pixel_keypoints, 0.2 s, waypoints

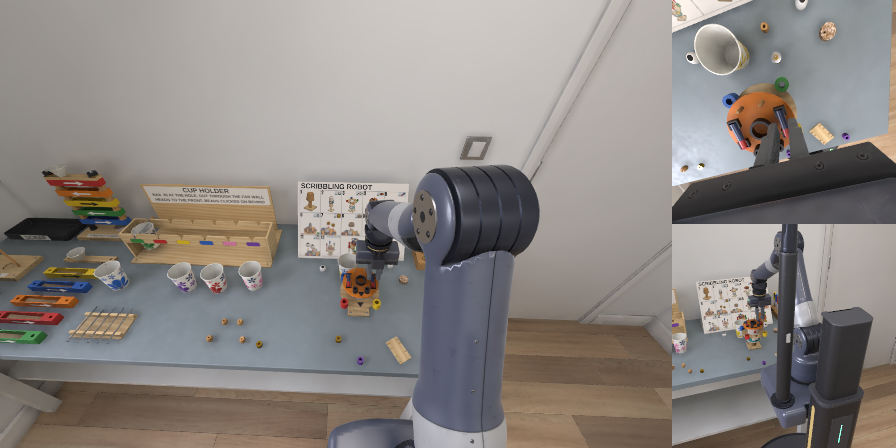R 111 150 747, 1 77 64, 100 2 -4, 15. Base. Camera 1528, 0 -76 -65

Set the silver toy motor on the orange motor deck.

R541516493531561492543563489 B500500500
